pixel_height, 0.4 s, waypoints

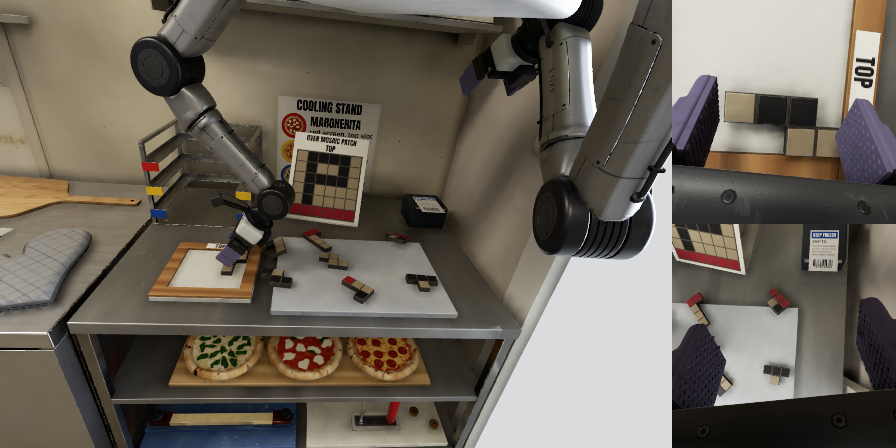R 313 45 731, -16 67 72, 97 -5 26, 94. L -208 453 683, -62 79 0, 0 -1 100, 84. Base. Camera 516, 4 47 88, 100 -9 0

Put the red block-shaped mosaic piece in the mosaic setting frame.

R488083471 L272231088504554498506 B500500500
